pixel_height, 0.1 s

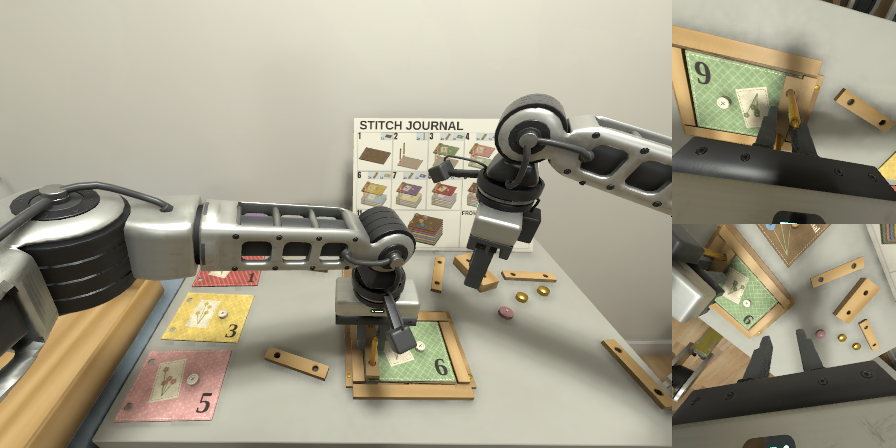R 207 306 312, 0 100 0, 48 0 88, 34. L 56 422 271, 1 100 0, -100 1 3, 19. Base. Head -10 36. Camera 453, 0 58 81, 100 0 0

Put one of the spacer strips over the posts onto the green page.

L370341028500500500481 B500500500
